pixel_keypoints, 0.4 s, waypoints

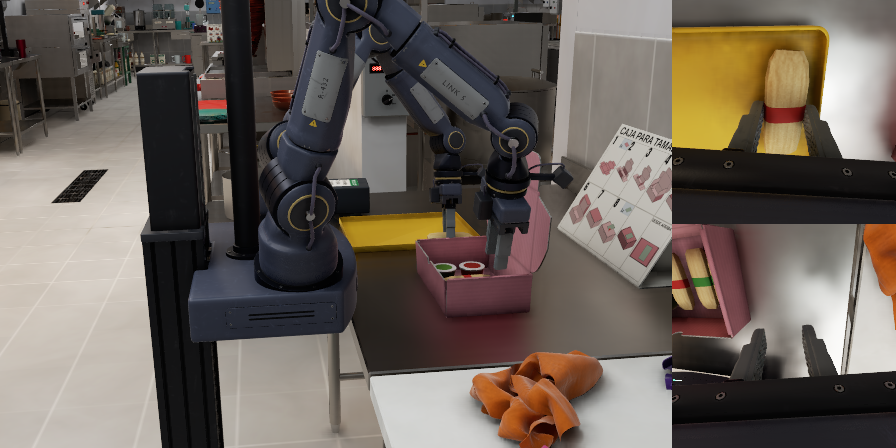R 265 50 1232, -1 85 52, 12 52 -85, 35. L 274 24 1806, 2 100 4, 1 4 -100, 39. Base. Camera 1366, -2 -96 -28

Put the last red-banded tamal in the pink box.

R668449500653530500663558500 L610427497613502499610501495 B501500500
